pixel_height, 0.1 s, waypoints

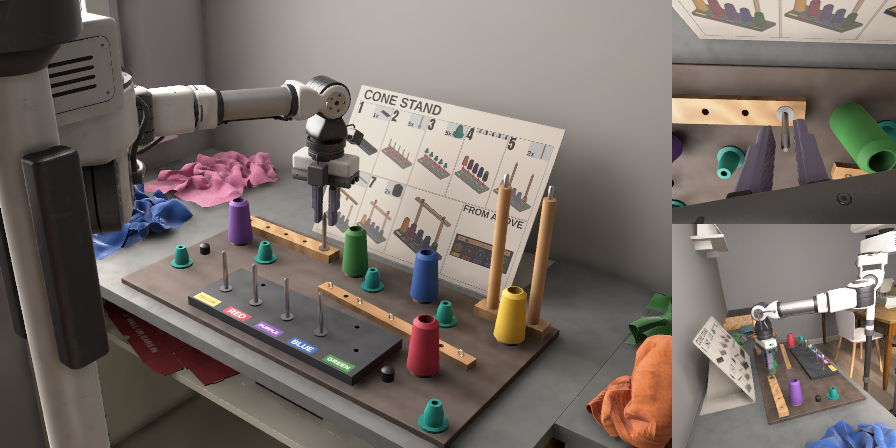R -13 594 1283, 0 100 0, 91 0 -41, 19. Base. Camera 687, 0 43 90, 100 -1 0

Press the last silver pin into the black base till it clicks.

R324238048500500499500 B499500500
